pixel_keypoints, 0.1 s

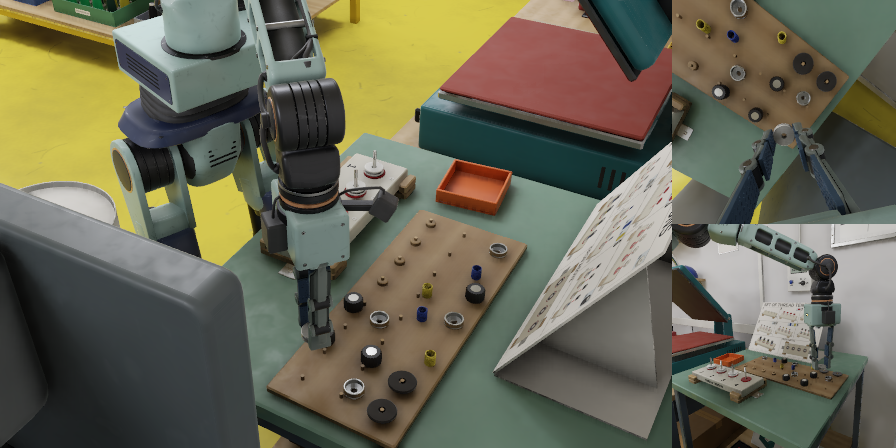R -26 116 959, 1 80 60, 32 57 -76, 29. Base. Camera 771, -1 -79 -61

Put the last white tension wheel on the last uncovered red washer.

R476473515473576512484610517
